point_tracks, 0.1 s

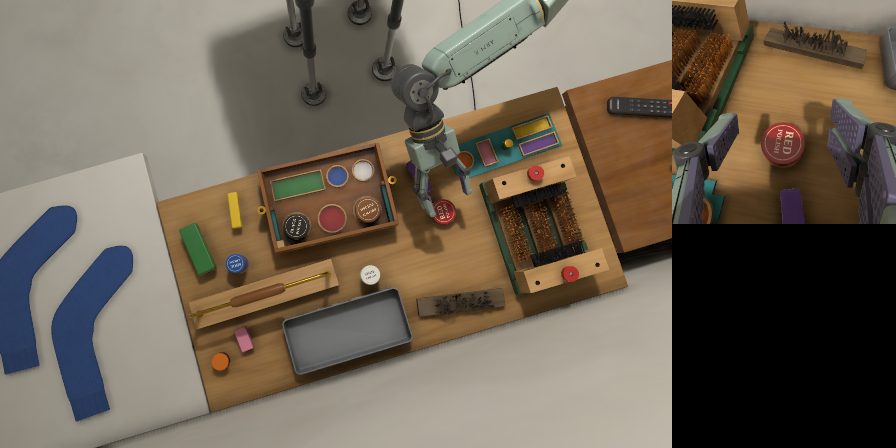R 226 -56 1028, 35 77 54, -90 44 -4, 76. Base. Camera 1923, 0 -11 -99
0: (431.1, 145.8, 0.964)
1: (466.6, 185.4, 1.030)
2: (425.0, 206.1, 1.026)
base: (0.000, 0.000, 0.000)

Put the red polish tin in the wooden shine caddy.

0: (430.6, 149.6, 0.982)
1: (464.2, 188.6, 1.048)
2: (425.9, 207.7, 1.045)
